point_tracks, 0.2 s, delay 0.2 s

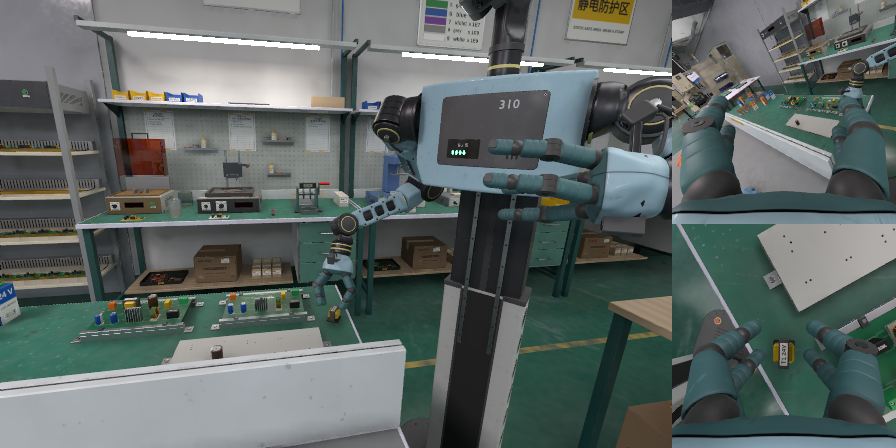R -9 218 873, -16 97 -20, -95 -10 28, 46, tips 19 -31 131, 19 31 131, -19 31 131, -19 -31 131. L 204 -47 378, -82 -9 57, 54 24 81, 112, tips 19 66 131, 19 -66 131, -19 -66 131, -19 66 131. Base. Camera 500, 2 -97 -25
0: (338.3, 258.7, 0.897)
1: (343.0, 303.4, 0.864)
2: (320.4, 299.5, 0.882)
3: (0.019, -0.031, 0.131)
4: (0.019, 0.031, 0.131)
5: (-0.019, 0.031, 0.131)
6: (-0.019, -0.031, 0.131)
10: (641.8, 186.9, 0.310)
11: (509.5, 200.8, 0.431)
12: (498.6, 162.4, 0.325)
13: (0.019, 0.066, 0.131)
14: (0.019, -0.066, 0.131)
15: (-0.019, -0.066, 0.131)
16: (-0.019, 0.066, 0.131)
base: (0.000, 0.000, 0.000)

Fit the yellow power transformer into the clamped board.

0: (338.8, 263.2, 0.899)
1: (341.6, 307.7, 0.867)
2: (322.3, 304.0, 0.884)
3: (0.019, -0.026, 0.131)
4: (0.019, 0.027, 0.131)
5: (-0.019, 0.026, 0.131)
6: (-0.019, -0.027, 0.131)
10: (641.9, 186.9, 0.309)
11: (509.6, 200.8, 0.431)
12: (498.7, 162.4, 0.324)
